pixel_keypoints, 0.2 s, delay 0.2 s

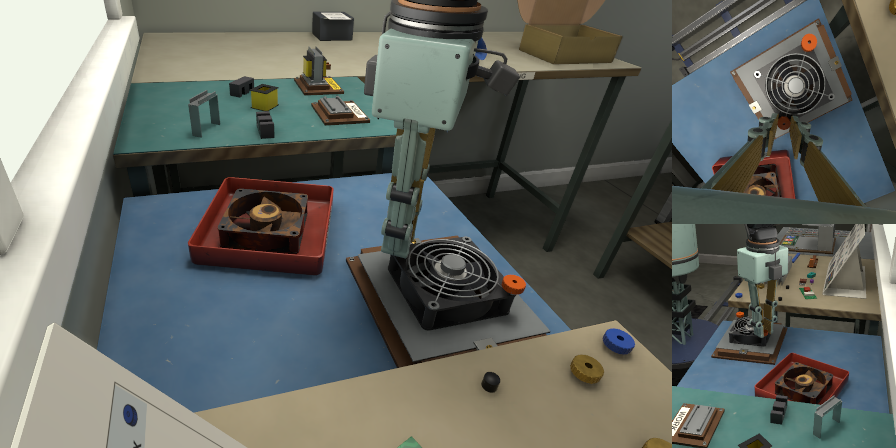R 82 9 563, -6 82 57, -34 52 -78, 24. Camera 413, 6 -82 -57

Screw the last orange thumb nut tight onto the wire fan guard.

R578378497562490509563529484
